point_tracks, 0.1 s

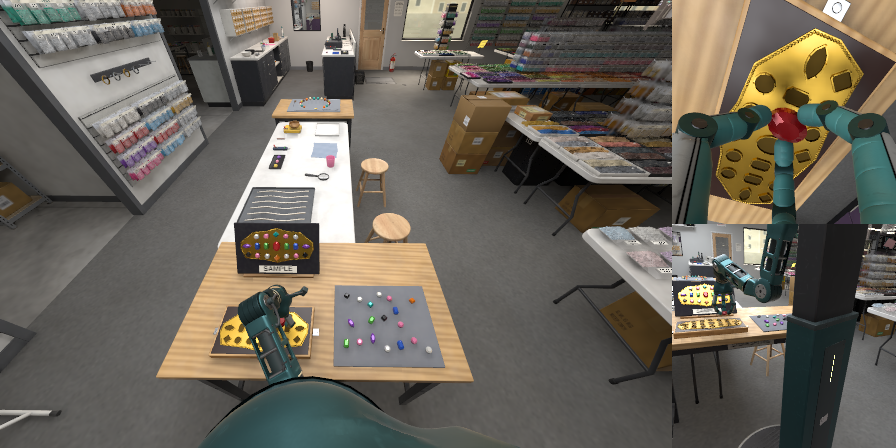R -180 316 746, 1 71 71, -11 70 -70, 28, tips 0 -21 151, 20 11 151, -20 11 151. Base. Head -19 45. Camera 833, 0 -71 -71
0: (273.7, 301.5, 0.661)
1: (283.0, 310.9, 0.763)
2: (279.0, 325.3, 0.729)
3: (0.000, -0.021, 0.151)
4: (0.020, 0.011, 0.151)
5: (-0.020, 0.011, 0.151)
base: (0.000, 0.000, 0.000)
head: (-0.339, 0.786)

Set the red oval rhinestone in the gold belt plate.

0: (256.4, 304.1, 0.664)
1: (265.7, 315.4, 0.761)
2: (264.8, 325.4, 0.737)
3: (0.000, -0.014, 0.148)
4: (0.008, 0.005, 0.146)
5: (-0.009, 0.005, 0.146)
